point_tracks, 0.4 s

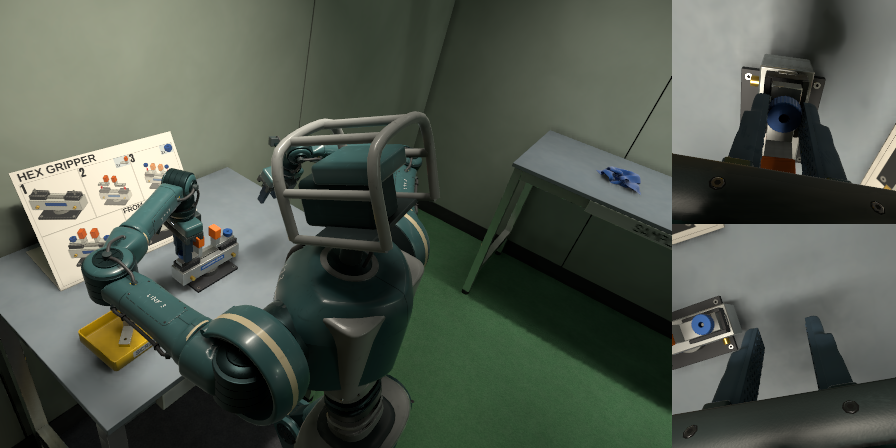R -186 -77 1296, -45 52 73, 68 -34 66, 35. L -384 74 1190, -14 79 59, -72 -49 48, 25. Base. Camera 916, 16 -80 -58
0: (283.4, 168.7, 1.209)
1: (259.6, 198.0, 1.278)
2: (274.9, 192.1, 1.314)
10: (180.3, 214.1, 1.119)
11: (177.8, 247.9, 1.201)
12: (187.8, 257.1, 1.180)
base: (0.000, 0.000, 0.000)

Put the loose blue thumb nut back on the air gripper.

0: (283.2, 168.6, 1.209)
1: (259.4, 198.0, 1.279)
2: (274.7, 192.0, 1.314)
10: (180.3, 214.7, 1.121)
11: (185.1, 248.6, 1.206)
12: (179.7, 257.5, 1.177)
